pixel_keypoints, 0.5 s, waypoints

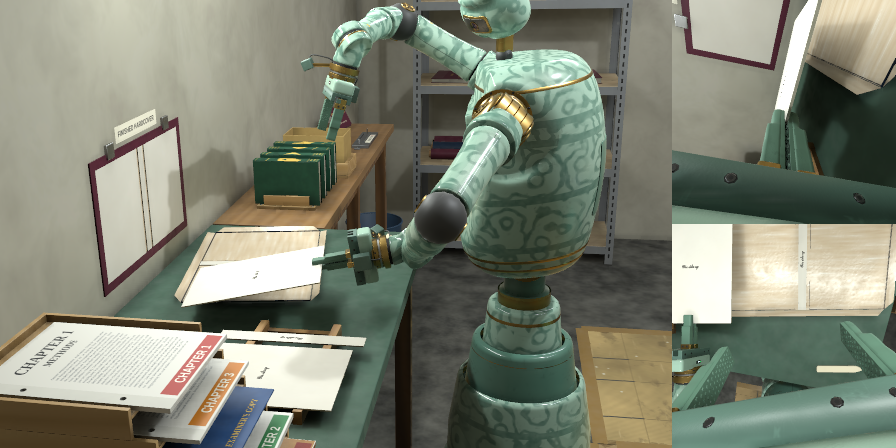R -20 -218 1979, -27 93 24, -18 -30 94, 110. L -37 85 1808, -98 18 9, 20 93 30, 1. Base. Camera 749, -3 -95 -31

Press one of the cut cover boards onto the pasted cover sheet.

R504284500 L534519564483541564481532565 B500500500
